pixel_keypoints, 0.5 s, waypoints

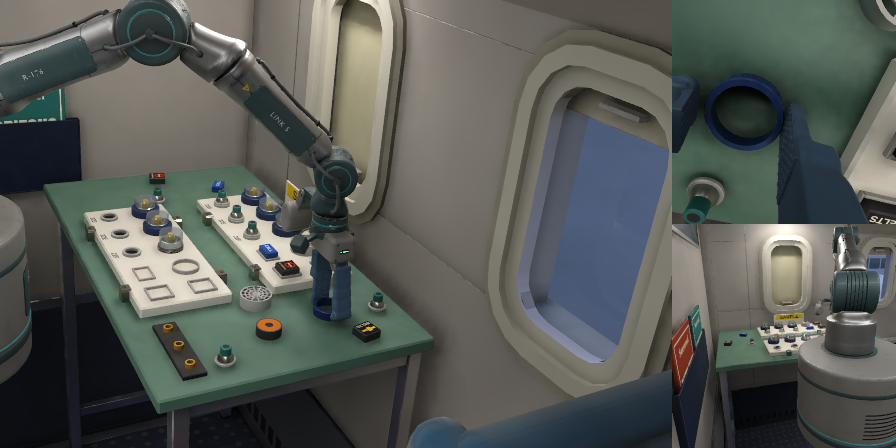R -26 136 1496, -10 91 41, -48 -41 78, 63. Base. Camera 755, 9 -91 -41

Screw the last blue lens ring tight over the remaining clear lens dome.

R491511496494613500475585493
